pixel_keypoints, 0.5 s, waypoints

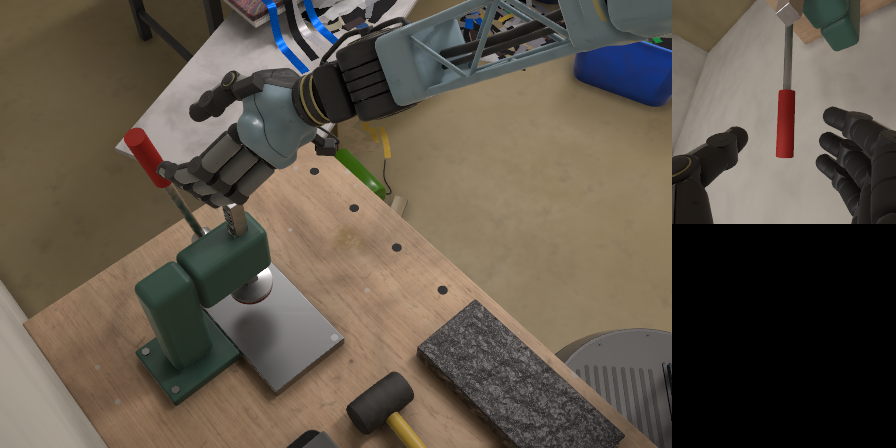R -175 -100 980, -81 21 54, -8 88 -46, 80, tips 0 -53 176, 30 51 178, 0 51 178, -30 51 178. Camera 1216, -2 -57 -82

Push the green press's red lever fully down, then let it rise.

R430344507364331505350433504t500500500i500501500m500501500r500501500
